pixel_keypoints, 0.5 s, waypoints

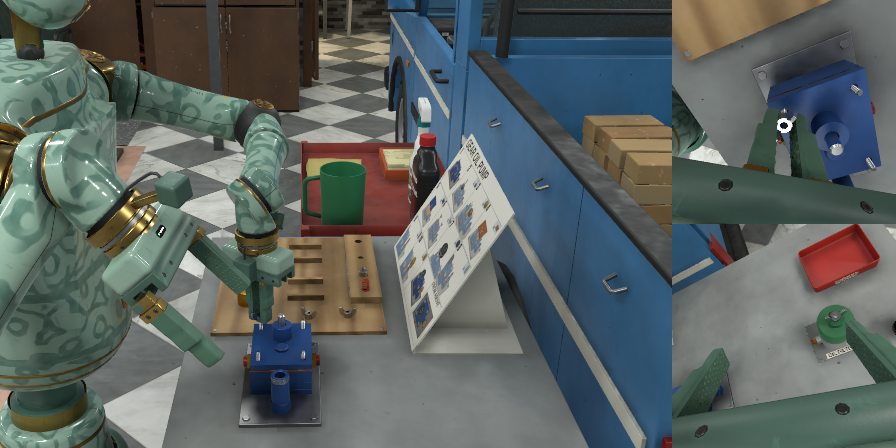R -114 92 825, 67 68 30, -12 50 -86, 110. L -125 147 1346, 0 91 41, 85 21 -48, 13. Base. Camera 763, 1 -92 -40

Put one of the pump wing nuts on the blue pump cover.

L421542504429642506420637501
